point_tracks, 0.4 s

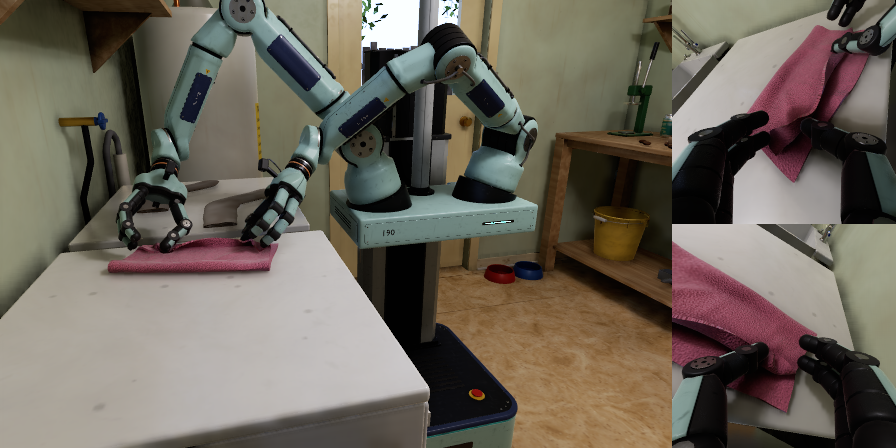R -381 32 907, 8 80 -60, -87 -23 -42, 38, tips 0 -31 176, 15 29 178, -15 30 178. L -169 24 928, -44 76 -48, -61 14 78, 40, tips 0 33 176, 15 -29 178, -15 -29 178. Camera 346, -1 -95 -31
0: (158.6, 194.1, 0.979)
1: (163.8, 241.7, 0.920)
2: (133.9, 235.5, 0.895)
3: (0.000, -0.031, 0.176)
4: (0.015, 0.029, 0.178)
5: (-0.015, 0.030, 0.178)
10: (282.4, 192.5, 0.986)
11: (247.6, 236.0, 0.952)
12: (261.1, 232.7, 0.905)
13: (0.000, 0.033, 0.176)
14: (0.015, -0.029, 0.178)
15: (-0.015, -0.029, 0.178)

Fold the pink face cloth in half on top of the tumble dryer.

0: (156.9, 191.0, 0.978)
1: (163.9, 238.3, 0.919)
2: (130.3, 232.5, 0.895)
3: (0.000, -0.037, 0.177)
4: (0.015, 0.030, 0.178)
10: (284.0, 189.7, 0.983)
11: (249.3, 232.3, 0.945)
12: (262.4, 230.4, 0.906)
13: (0.000, 0.028, 0.175)
14: (0.015, -0.025, 0.177)
15: (-0.015, -0.025, 0.177)
